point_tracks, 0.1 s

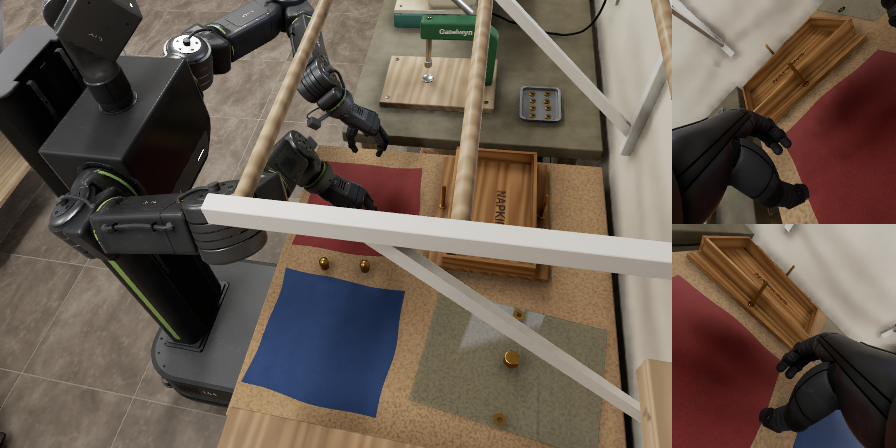R 36 -21 1071, 13 60 79, 96 11 -24, 43, tips 13 12 105, 20 67 105, 5 68 105, -8 34 55, -18 32 50. L 71 -171 1184, 12 60 79, -97 -11 23, 43, tips 13 -12 105, 20 -67 105, 5 -68 105, -8 -34 55, -18 -33 50. Base. Camera 937, -12 -60 -79
0: (346.0, 173.8, 0.976)
1: (337.8, 211.2, 1.079)
2: (367.3, 214.4, 1.064)
3: (0.013, 0.012, 0.105)
4: (0.020, 0.067, 0.105)
5: (0.005, 0.068, 0.105)
6: (-0.008, 0.034, 0.055)
7: (-0.018, 0.032, 0.050)
10: (361.8, 108.0, 1.089)
11: (352.6, 147.4, 1.191)
12: (379.5, 149.5, 1.177)
13: (0.013, -0.012, 0.105)
14: (0.020, -0.067, 0.105)
15: (0.005, -0.068, 0.105)
16: (-0.008, -0.034, 0.055)
17: (-0.018, -0.033, 0.050)
base: (0.000, 0.000, 0.000)

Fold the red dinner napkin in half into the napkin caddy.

0: (344.3, 188.5, 1.013)
1: (335.9, 223.2, 1.115)
2: (365.4, 226.6, 1.100)
3: (0.013, 0.010, 0.105)
4: (0.020, 0.068, 0.105)
5: (0.005, 0.067, 0.105)
6: (-0.009, 0.034, 0.055)
7: (-0.017, 0.032, 0.050)
10: (362.6, 123.0, 1.119)
11: (353.2, 160.2, 1.222)
12: (380.4, 162.5, 1.207)
13: (0.013, -0.010, 0.105)
14: (0.020, -0.068, 0.105)
15: (0.005, -0.067, 0.105)
16: (-0.008, -0.034, 0.056)
17: (-0.017, -0.033, 0.050)
